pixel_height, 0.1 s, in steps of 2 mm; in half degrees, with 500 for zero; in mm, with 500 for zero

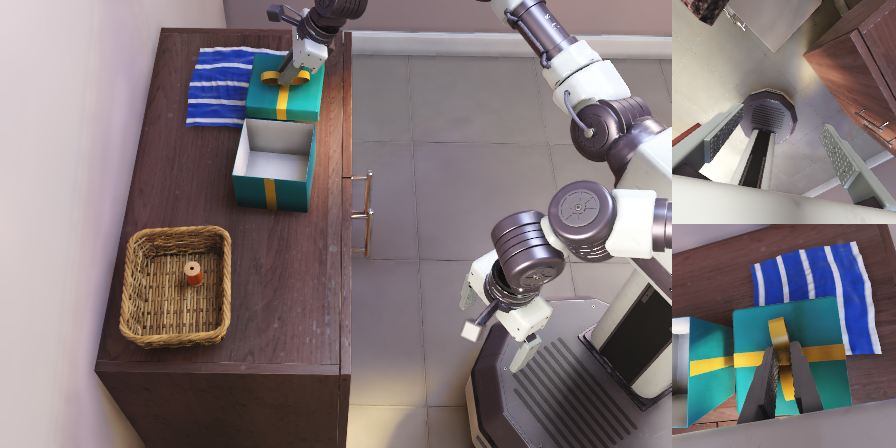R -96 1089 1032, -50 87 -3, -5 0 100, 17. L 232 990 455, 0 100 0, -54 0 84, 104. Camera 1975, 1 84 54, 100 -1 0

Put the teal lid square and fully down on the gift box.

R279061469500500500494 L492330492500500500500
